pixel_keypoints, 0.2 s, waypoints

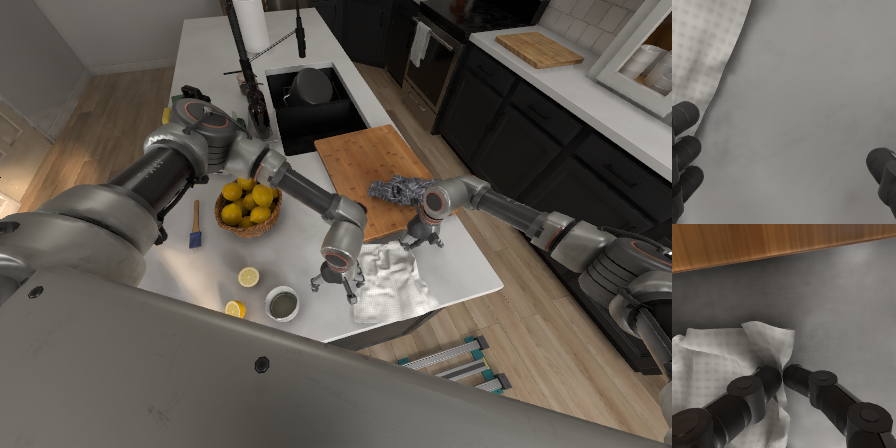R 238 69 786, -11 58 81, 96 -16 24, 0, tips 0 -11 146, 23 95 135, 0 7 148, -23 99 133. L 2 167 705, -5 53 85, -96 22 -19, 106, tips 0 63 145, 23 -60 147, 0 -61 147, -23 -61 147. Base. Head 15 56. Camera 722, 0 -56 -83

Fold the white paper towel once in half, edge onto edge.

R588498501569531499577530502t500505498i500500500m500493497r500500500 L505542534482573533521565522t500500500i500499500m500499500r500500500
